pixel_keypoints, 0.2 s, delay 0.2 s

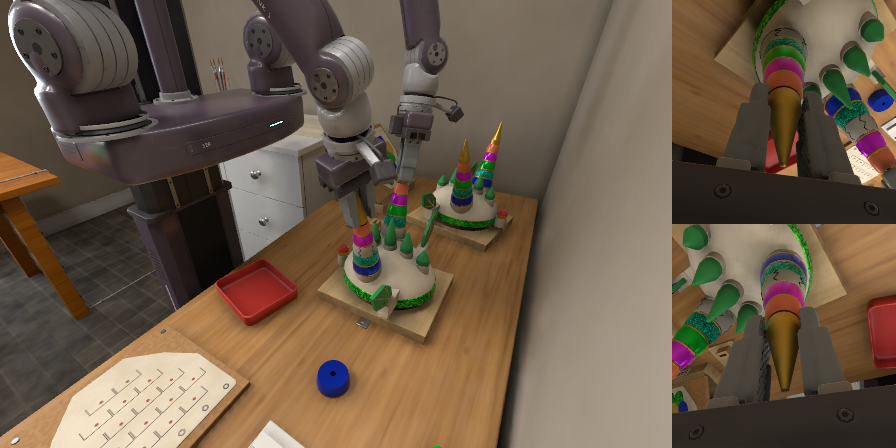R 39 -17 516, 16 71 68, -80 50 -34, 24. L 145 -106 656, -11 94 31, 2 32 -95, 24. Base. Camera 1251, -3 -86 -51

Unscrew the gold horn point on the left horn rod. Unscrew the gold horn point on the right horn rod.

R514390498540486464507481531 L578335500557424507576424493 B500500500
